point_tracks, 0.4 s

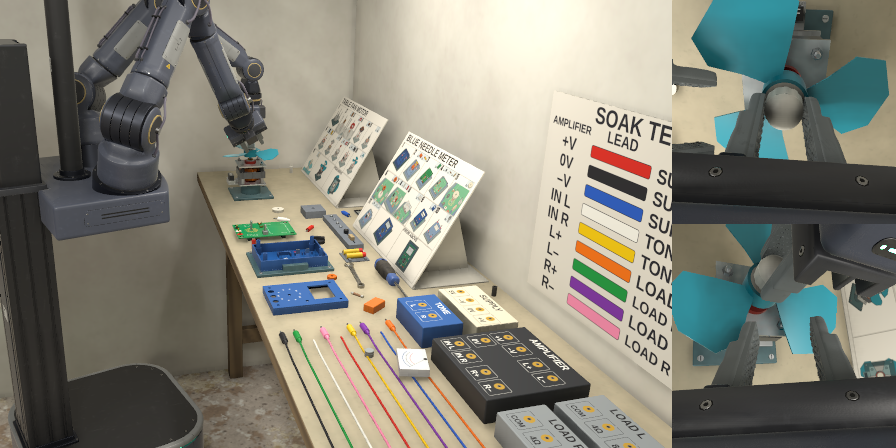R -247 -238 2047, 12 35 93, 87 -49 8, 40. L -263 -249 2108, -4 94 33, -24 -33 91, 29. Base. Camera 646, 3 -94 -34
0: (242.4, 123.5, 1.935)
1: (243.3, 148.0, 2.044)
2: (261.0, 138.2, 2.049)
10: (249.1, 102.6, 2.067)
11: (248.3, 140.0, 2.130)
12: (250.3, 143.6, 2.085)
base: (0.000, 0.000, 0.000)

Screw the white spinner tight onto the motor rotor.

10: (249.0, 103.8, 2.069)
11: (250.0, 142.2, 2.118)
12: (248.4, 143.6, 2.099)
